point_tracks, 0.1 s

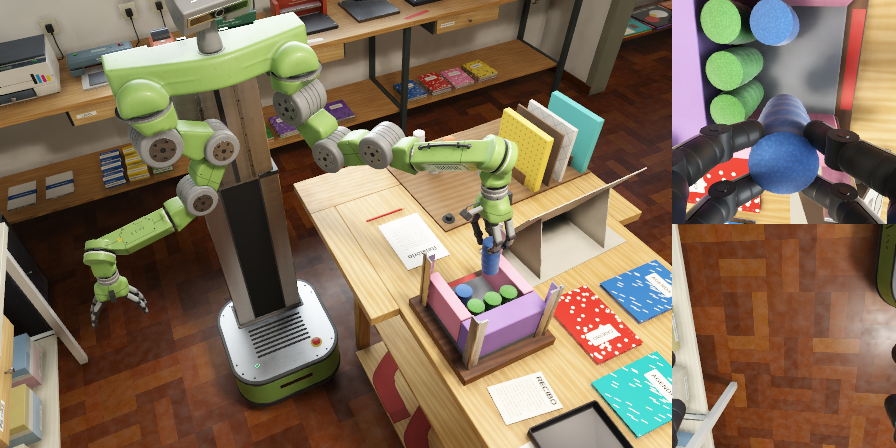R -667 272 1575, -6 76 65, 91 -22 34, 126, tips 18 -74 147, 18 74 147, -18 74 147, -18 -74 147. L 388 45 1273, 15 77 62, -39 -53 76, 23, tips 19 19 146, 18 -20 146, -18 -19 147, -18 19 146. Base. Camera 2070, -6 -71 -70
0: (110.0, 284.8, 1.498)
1: (93.3, 318.0, 1.550)
2: (143.5, 304.9, 1.600)
3: (0.018, -0.074, 0.147)
4: (0.018, 0.074, 0.147)
5: (-0.018, 0.074, 0.147)
6: (-0.018, -0.074, 0.147)
10: (492.6, 202.6, 1.199)
11: (485.4, 236.4, 1.289)
12: (496.0, 245.8, 1.257)
13: (0.019, 0.019, 0.146)
14: (0.018, -0.020, 0.146)
15: (-0.018, -0.019, 0.147)
16: (-0.018, 0.019, 0.146)
base: (0.000, 0.000, 0.000)

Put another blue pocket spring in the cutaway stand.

0: (110.0, 284.7, 1.498)
1: (93.3, 318.0, 1.550)
2: (143.5, 304.9, 1.600)
10: (492.2, 205.3, 1.205)
11: (486.9, 240.4, 1.289)
12: (493.8, 246.6, 1.268)
13: (0.018, 0.010, 0.143)
14: (0.018, -0.007, 0.142)
15: (-0.018, -0.006, 0.142)
16: (-0.018, 0.007, 0.142)
